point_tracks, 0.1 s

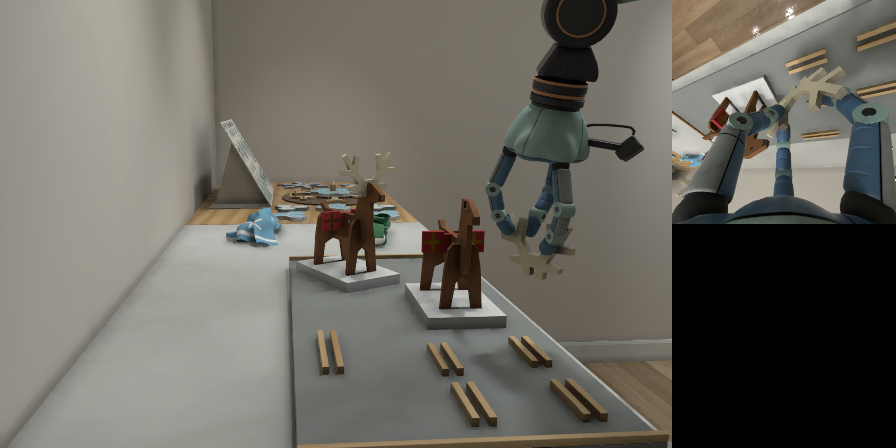R 234 3 780, -11 93 36, -74 17 -65, 35, tips 0 -7 147, 42 24 147, -19 10 148. Camera 322, 0 -98 -19
0: (548.6, 129.7, 0.737)
1: (538.3, 221.8, 0.798)
2: (513.7, 229.5, 0.762)
3: (0.000, -0.007, 0.147)
4: (0.042, 0.024, 0.147)
5: (-0.019, 0.010, 0.148)

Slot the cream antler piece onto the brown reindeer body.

0: (541.0, 99.8, 0.748)
1: (522.4, 193.1, 0.808)
2: (509.5, 200.0, 0.766)
3: (0.000, -0.005, 0.146)
4: (0.042, 0.023, 0.147)
5: (-0.018, 0.007, 0.147)
